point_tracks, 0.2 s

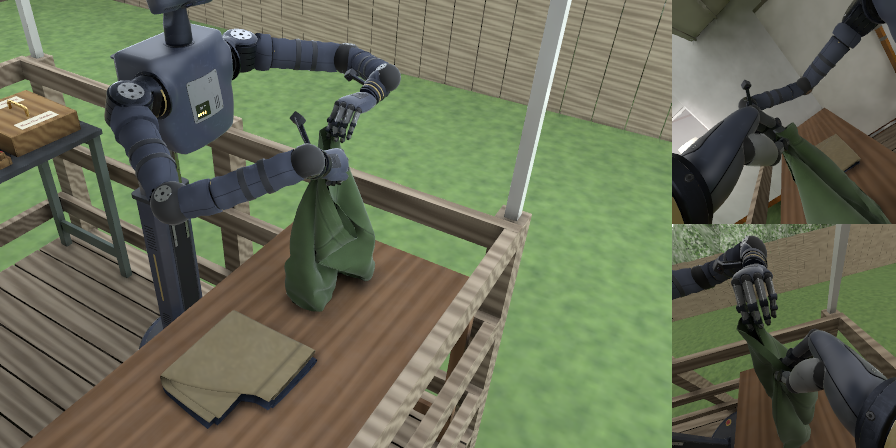R -36 -137 1518, -34 18 92, 89 -26 37, 0, tips 15 41 124, 21 50 126, 5 48 126, -12 47 122, -28 49 109. L -2 -226 1590, -38 92 12, 50 9 86, 0, tips 17 -56 118, 24 -60 127, 3 -55 125, -13 -51 121, -28 -53 110. Base. Camera 1224, 2 -81 -59
0: (336.7, 153.0, 1.407)
1: (316.4, 167.9, 1.514)
2: (323.8, 166.0, 1.521)
3: (0.015, 0.041, 0.124)
4: (0.021, 0.050, 0.126)
5: (0.005, 0.048, 0.126)
6: (-0.012, 0.047, 0.122)
7: (-0.028, 0.049, 0.109)
10: (352.1, 90.7, 1.575)
11: (336.3, 135.7, 1.599)
12: (332.3, 134.0, 1.581)
13: (0.017, -0.056, 0.118)
14: (0.024, -0.060, 0.127)
15: (0.003, -0.055, 0.125)
16: (-0.013, -0.051, 0.121)
17: (-0.028, -0.053, 0.110)
base: (0.000, 0.000, 0.000)

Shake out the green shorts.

0: (337.7, 145.1, 1.399)
1: (317.7, 163.6, 1.505)
2: (325.0, 161.7, 1.512)
3: (0.021, 0.083, 0.099)
4: (0.018, 0.024, 0.112)
5: (0.006, 0.034, 0.117)
7: (-0.028, 0.050, 0.109)
10: (350.6, 94.0, 1.588)
11: (334.7, 138.6, 1.603)
12: (331.2, 136.6, 1.585)
13: (0.021, -0.079, 0.101)
14: (0.020, -0.034, 0.114)
15: (0.005, -0.045, 0.119)
